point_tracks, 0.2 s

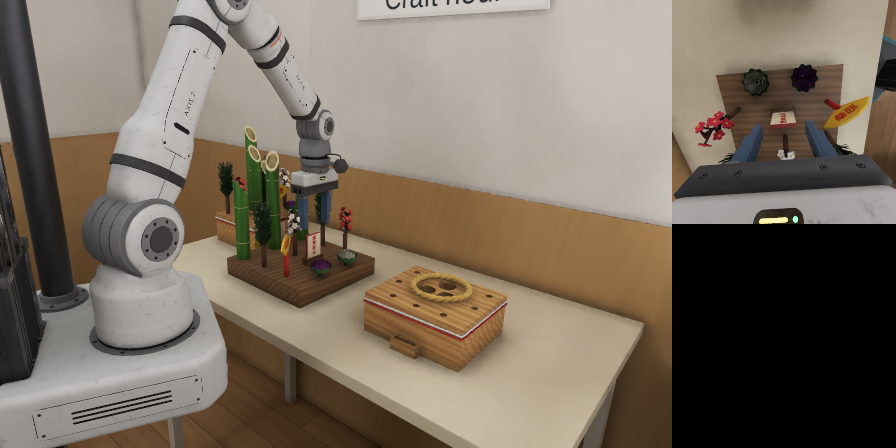R -50 -8 1148, -2 95 30, -68 21 -71, 60. Base. Camera 507, 1 -95 -31
0: (314.1, 169.8, 1.112)
1: (325.5, 216.4, 1.177)
2: (301.5, 223.3, 1.120)
base: (0.000, 0.000, 0.000)

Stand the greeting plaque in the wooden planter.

0: (314.2, 174.1, 1.114)
1: (325.5, 220.3, 1.179)
2: (301.5, 227.4, 1.122)
